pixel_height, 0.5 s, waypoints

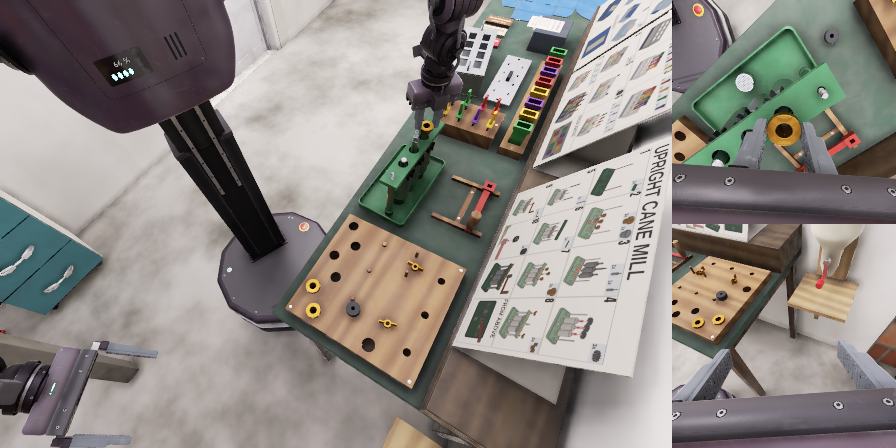R -371 553 26, 82 57 -4, -5 0 -100, 110. L 176 584 623, 0 100 0, 97 0 23, 35. Base. Camera 766, -8 86 51, 100 9 0

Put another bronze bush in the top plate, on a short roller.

R136393213500500500500 L425126170500500500489 B500500500
